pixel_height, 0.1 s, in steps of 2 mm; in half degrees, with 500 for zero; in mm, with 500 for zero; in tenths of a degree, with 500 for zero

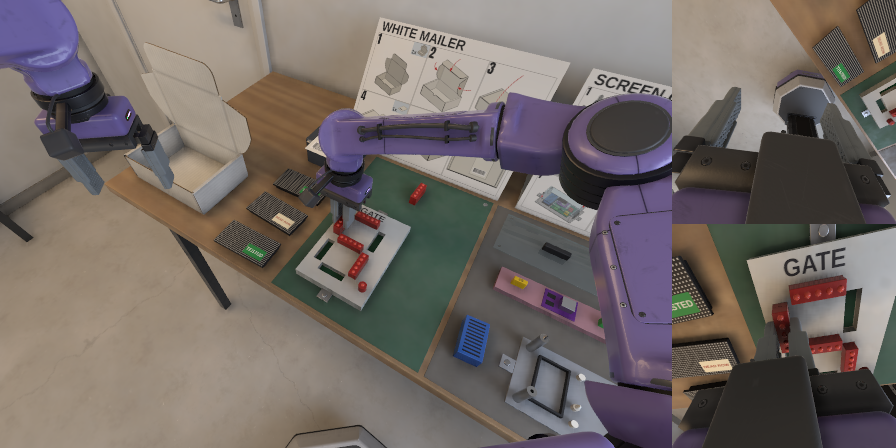R 15 529 430, 0 100 0, 85 0 -53, 15. L -309 347 355, 0 100 0, 99 0 12, 94. Base. Camera 1395, 0 79 62, 100 0 0

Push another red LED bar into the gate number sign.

R342219429500500500485 L130179524 B500500500
